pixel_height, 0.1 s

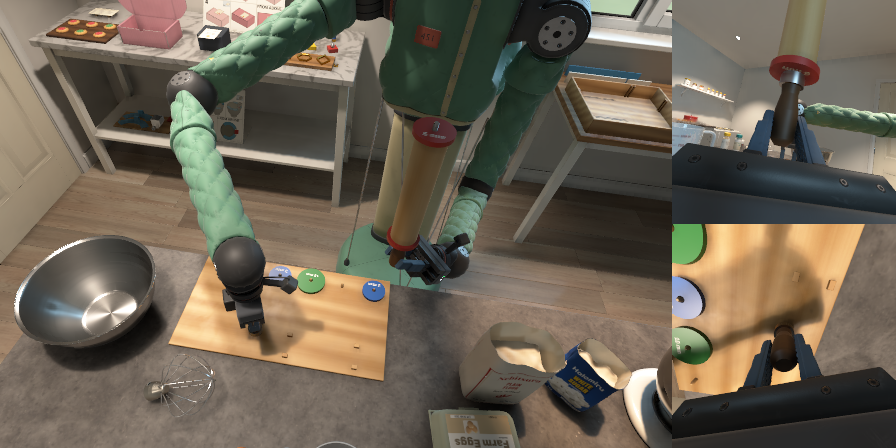R -137 761 393, 0 100 0, 28 0 -96, 28. L 157 622 464, -75 -54 -39, -46 0 89, 28. Camera 824, 4 75 66, 100 -5 0

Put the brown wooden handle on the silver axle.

R251313083500499500472 L396256204500500500472
